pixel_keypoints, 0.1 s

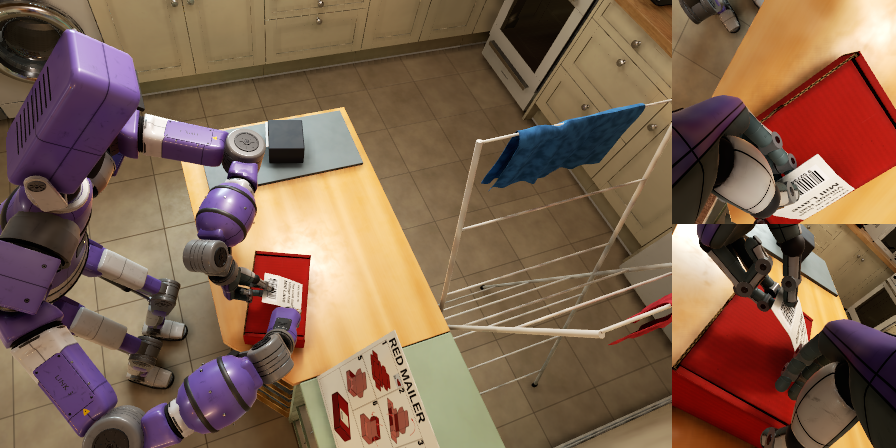R -125 261 1078, 0 50 86, 13 -86 50, 36, tips 15 21 124, 21 72 125, 4 73 126, -12 73 122. L -167 157 1099, 81 33 49, 59 -39 -71, 0, tips 15 -40 124, 24 -50 125, 7 -50 125, -10 -43 56. Base. Camera 1986, 11 -50 -86

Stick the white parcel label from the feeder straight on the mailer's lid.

R441634503t500500500i500501500m500500500r500500500 L384578510432596507427601512t501486495i497507497m499507496r500501500 B500500500
